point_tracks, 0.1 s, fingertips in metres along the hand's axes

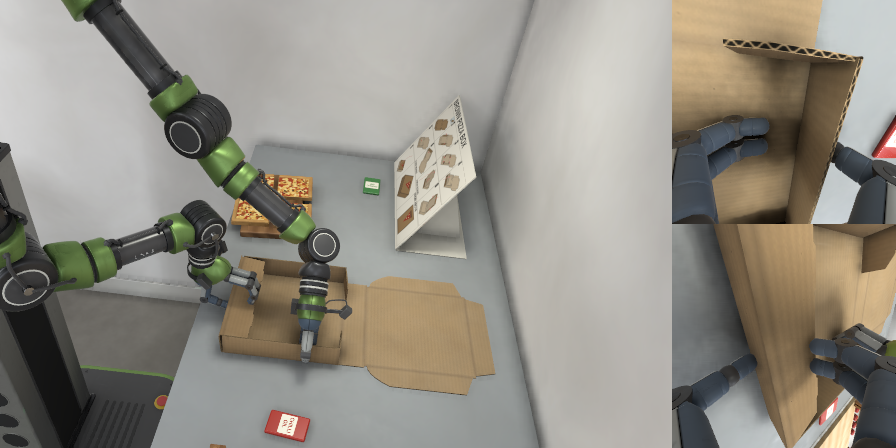R -212 178 1274, 52 69 50, 85 -34 -41, 51, tips 0 -35 132, 12 33 133, -12 33 133. L -64 279 1223, -11 89 45, -5 45 -89, 35, tips 0 30 131, 12 -22 128, -12 -23 128. Base. Camera 1828, 9 -76 -64
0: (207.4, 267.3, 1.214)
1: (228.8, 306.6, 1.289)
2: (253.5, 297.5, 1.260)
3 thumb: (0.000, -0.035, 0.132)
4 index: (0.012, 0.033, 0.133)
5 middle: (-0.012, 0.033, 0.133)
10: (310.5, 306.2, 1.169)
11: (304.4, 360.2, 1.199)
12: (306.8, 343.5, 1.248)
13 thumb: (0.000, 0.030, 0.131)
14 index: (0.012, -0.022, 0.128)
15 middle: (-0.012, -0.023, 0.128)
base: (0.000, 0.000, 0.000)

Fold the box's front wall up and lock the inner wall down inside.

0: (205.7, 267.5, 1.214)
1: (228.5, 306.8, 1.287)
2: (252.4, 297.5, 1.257)
4 index: (0.012, 0.034, 0.133)
5 middle: (-0.012, 0.033, 0.134)
10: (308.6, 306.1, 1.176)
11: (302.2, 360.5, 1.202)
12: (304.8, 343.7, 1.254)
13 thumb: (0.000, 0.027, 0.128)
14 index: (0.012, -0.026, 0.130)
15 middle: (-0.012, -0.026, 0.130)
